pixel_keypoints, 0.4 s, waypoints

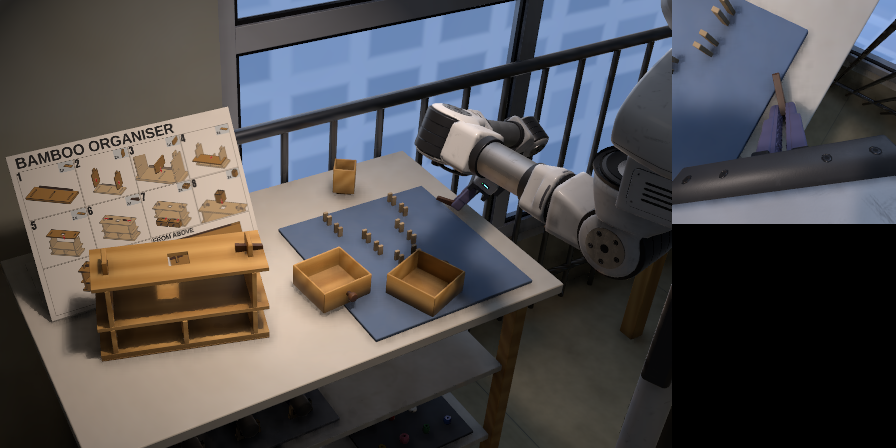R 266 -47 1925, -53 58 62, 33 -54 78, 7. Base. Camera 1081, 3 -82 -58

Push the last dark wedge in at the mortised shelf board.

R651393481615451483617443481 B500500500
